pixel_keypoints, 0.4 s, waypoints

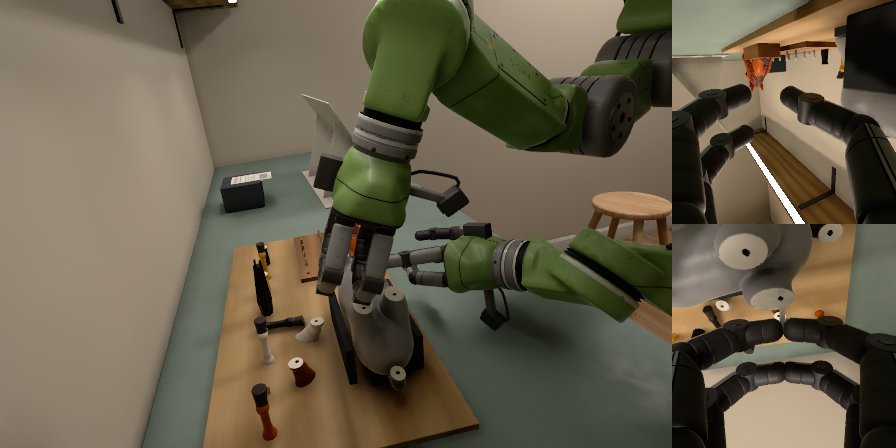R 4 68 412, -25 89 37, 0 39 -92, 0, tips 18 -8 130, 18 7 130, -18 6 129, -18 -6 129. L 111 45 589, -60 -2 80, -77 26 -58, 21, tips 18 4 145, 18 -33 147, -18 -33 146, -18 106 126. Base. Camera 359, -12 -92 -38

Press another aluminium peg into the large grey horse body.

R536445508504593512504612503t500508495i500487493m500487492r500512492 L645567505564563505585546507t500500500i500500500m500500500r500501499 B500500500
